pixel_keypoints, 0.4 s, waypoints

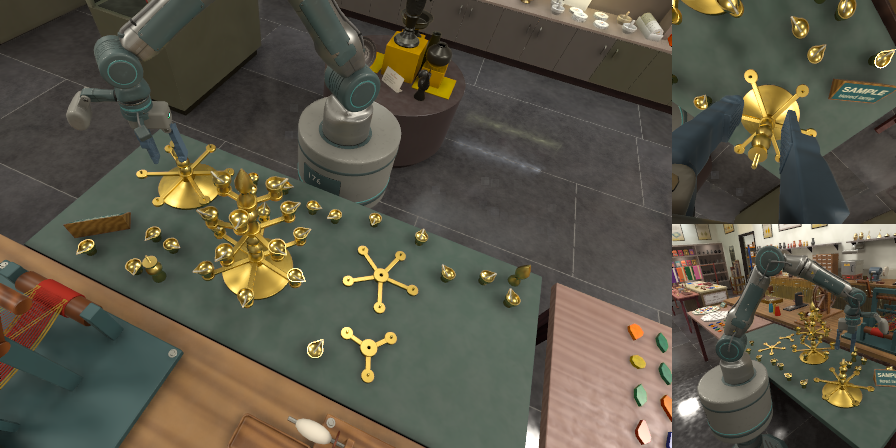R -444 -169 904, -9 58 81, -99 2 -12, 50. Base. Camera 878, 9 -58 -81

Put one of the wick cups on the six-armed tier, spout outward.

R305415488334458501307477474 B500500500
